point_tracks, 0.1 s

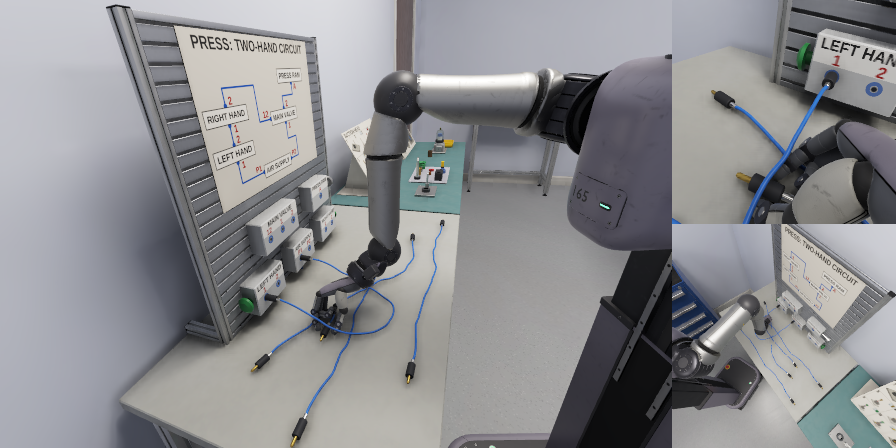R -20 215 631, -16 97 -18, -93 -9 35, 12, tips 13 22 104, 13 57 105, 6 37 62, -8 34 55. Base. Camera 479, -8 -89 -44
0: (334.3, 268.7, 0.652)
1: (332.5, 328.0, 0.625)
2: (318.1, 324.8, 0.636)
3: (0.013, 0.022, 0.104)
4: (0.013, 0.057, 0.105)
5: (0.006, 0.037, 0.062)
6: (-0.008, 0.034, 0.055)
base: (0.000, 0.000, 0.000)

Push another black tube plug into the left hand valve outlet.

0: (334.4, 269.5, 0.652)
1: (329.9, 328.3, 0.627)
2: (321.0, 326.3, 0.634)
3: (0.014, 0.033, 0.101)
4: (0.015, 0.046, 0.102)
5: (0.006, 0.037, 0.059)
6: (-0.008, 0.034, 0.052)
